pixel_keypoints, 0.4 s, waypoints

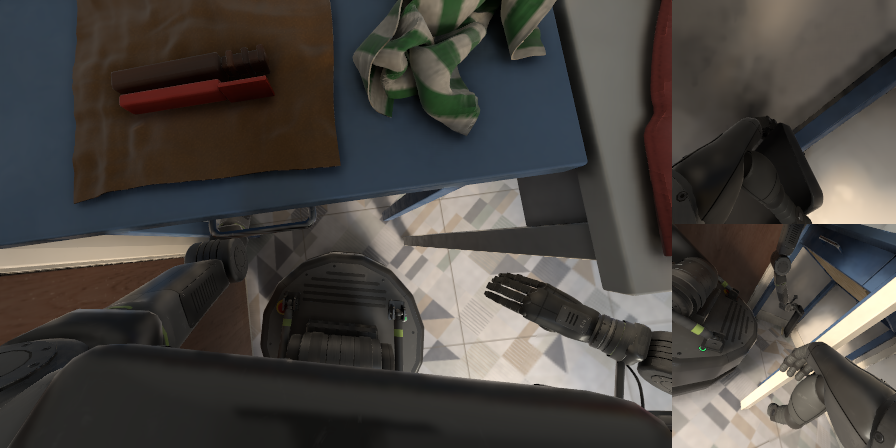R 375 168 504, -14 -2 99, -88 -46 -13, 50, tips 15 14 124, 21 79 125, 4 79 125, -13 79 122, -27 82 110. L -368 -320 713, 11 -98 14, 99 10 -5, 96, tips 15 26 116, 22 -117 117, 5 -116 120, -12 -115 117, -29 -110 98. Base. Head 5 55. Camera 970, -5 -8 -100

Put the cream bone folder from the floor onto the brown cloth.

R725646502676619501652600502t500500500i500500500m500500500r500500500l500500500 L375408497400357497365353497t497483506i499522507m500514502r502512504l500500500 B500500500
